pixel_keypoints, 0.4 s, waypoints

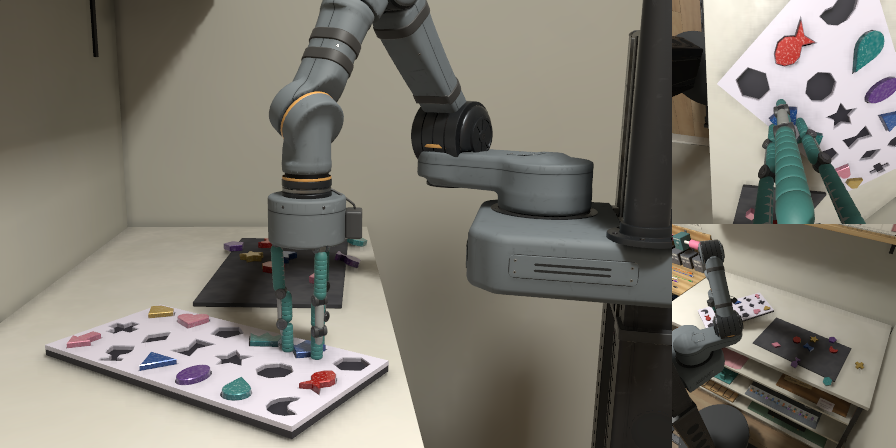R -38 157 940, 0 98 21, -53 17 -83, 37. Base. Camera 1197, 0 -98 -20

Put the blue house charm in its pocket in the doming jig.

R470543500486661507456687493 B500500500
